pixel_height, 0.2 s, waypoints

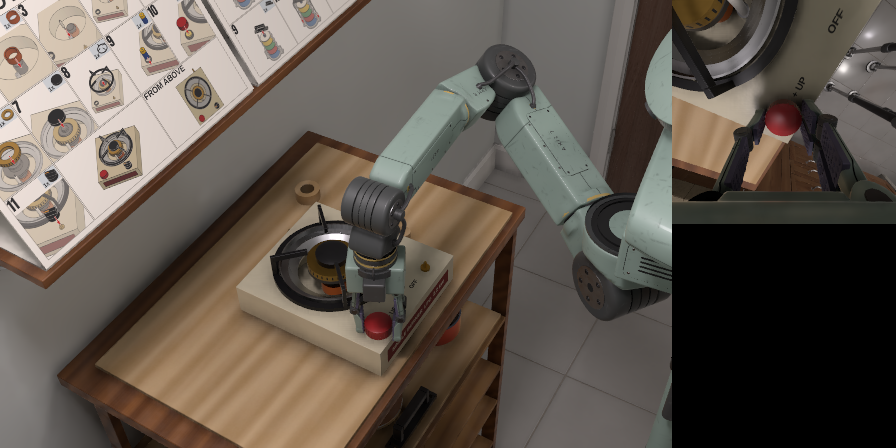R -6 1077 901, 0 100 0, 99 0 -11, 44. Base. Camera 1172, -5 69 72, 100 7 0

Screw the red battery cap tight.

R378321094500500500510 B500500500
